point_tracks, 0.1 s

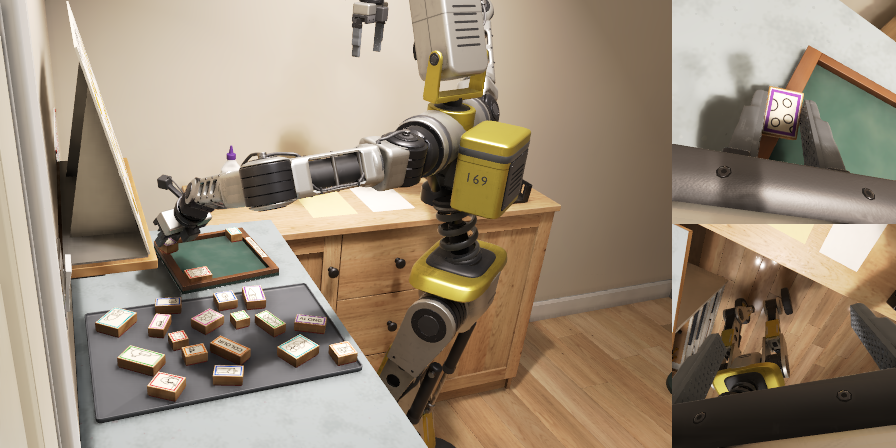R 83 -466 1739, -7 90 42, 50 -33 80, 110. L -383 34 1481, -53 45 72, 69 -26 67, 30. Base. Camera 756, 7 -90 -42
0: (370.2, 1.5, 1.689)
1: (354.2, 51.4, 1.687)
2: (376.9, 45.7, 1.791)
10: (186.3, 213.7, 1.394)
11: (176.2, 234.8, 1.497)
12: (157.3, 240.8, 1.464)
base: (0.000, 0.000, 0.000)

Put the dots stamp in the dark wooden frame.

0: (370.2, 1.4, 1.689)
1: (354.2, 51.3, 1.687)
2: (376.9, 45.6, 1.791)
10: (182.2, 206.6, 1.431)
11: (178.3, 227.2, 1.538)
12: (161.6, 230.5, 1.516)
